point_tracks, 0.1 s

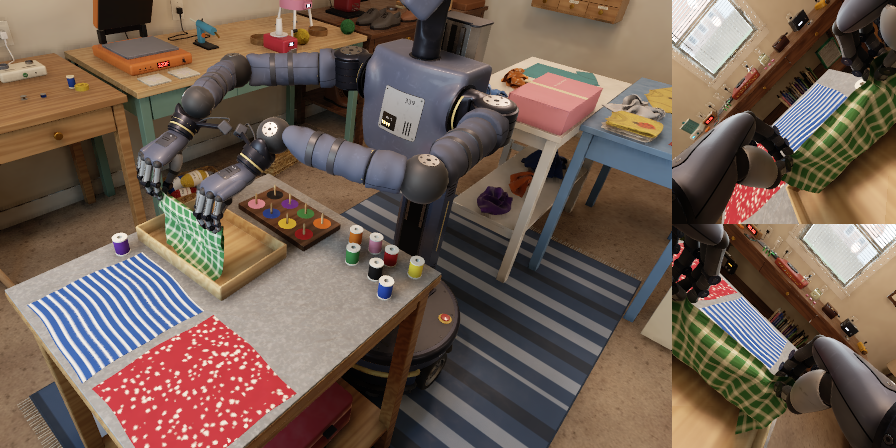R -392 -71 1077, -21 88 42, -47 28 -84, 0, tips 16 44 122, 21 58 125, 4 55 124, -13 53 122, -27 54 109. L -257 -4 992, -23 88 42, 76 -11 65, 0, tips 16 -46 121, 21 -58 125, 4 -56 124, -13 -53 122, -28 -55 109. Base. Camera 1525, 7 -80 -59
0: (164.7, 140.9, 1.027)
1: (164.6, 190.7, 1.085)
2: (157.8, 192.7, 1.069)
3: (0.016, 0.044, 0.122)
4: (0.021, 0.058, 0.125)
5: (0.004, 0.055, 0.124)
6: (-0.013, 0.053, 0.122)
7: (-0.027, 0.054, 0.109)
10: (218.6, 167.7, 0.941)
11: (215.6, 220.7, 0.998)
12: (206.7, 221.7, 0.985)
13: (0.016, -0.046, 0.121)
14: (0.021, -0.058, 0.125)
15: (0.004, -0.056, 0.124)
16: (-0.013, -0.053, 0.122)
17: (-0.028, -0.055, 0.109)
base: (0.000, 0.000, 0.000)

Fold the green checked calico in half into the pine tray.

0: (173.0, 141.3, 1.039)
1: (172.7, 190.6, 1.097)
2: (166.0, 192.6, 1.080)
3: (0.018, 0.058, 0.116)
4: (0.020, 0.047, 0.121)
5: (0.004, 0.051, 0.122)
10: (227.1, 168.6, 0.953)
11: (223.8, 220.9, 1.010)
12: (215.2, 221.9, 0.997)
13: (0.017, -0.059, 0.115)
14: (0.020, -0.047, 0.121)
15: (0.004, -0.053, 0.123)
16: (-0.013, -0.054, 0.122)
17: (-0.028, -0.056, 0.109)
